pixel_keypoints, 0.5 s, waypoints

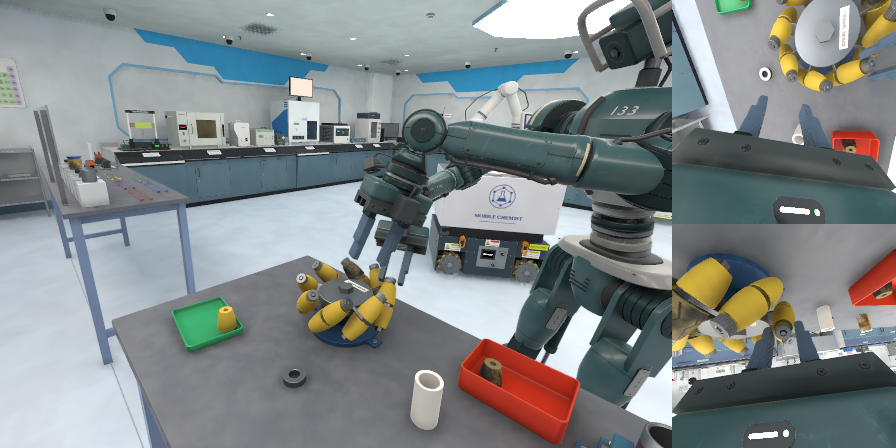R 117 112 668, -31 86 -40, 92 17 -35, 29. L 56 50 529, -37 89 25, 87 24 43, 45. Base. Camera 424, 3 -95 -31

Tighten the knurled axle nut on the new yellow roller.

R567504500548570465560585535
